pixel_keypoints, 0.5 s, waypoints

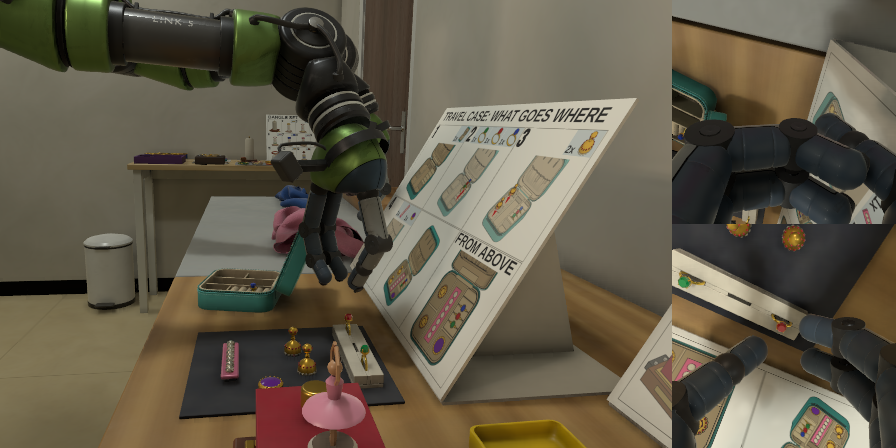R 8 51 545, -3 98 19, -67 -16 73, 19, tips 0 -19 145, 12 18 147, -12 17 147. L 17 -25 807, -21 98 -4, 94 21 26, 0, tips 0 28 145, 12 22 98, -12 22 97. Base. Camera 1040, 3 -98 -20

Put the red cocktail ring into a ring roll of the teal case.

R511467513522640511494622516t500500500i500500500m500500500 L526364500517477501502471499t500499500i500500500m500500501 B500500500
